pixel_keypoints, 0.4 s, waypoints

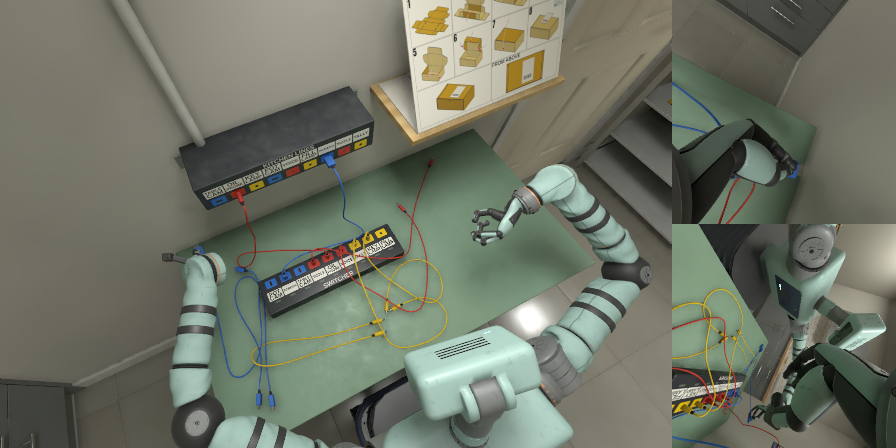R 324 7 812, -82 5 57, -25 86 -45, 13, tips 14 21 91, 14 57 92, 5 36 62. L -380 78 917, -32 -60 74, 26 -80 -54, 0, tips 7 -37 102, 15 -35 101, 4 -56 108. Base. Camera 1806, -3 -47 -88

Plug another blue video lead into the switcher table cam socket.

R689499500633492502632513498t500500500i500500500m500500499 L352581524357538539353547530t509481491i501506497m500516494 B500500500
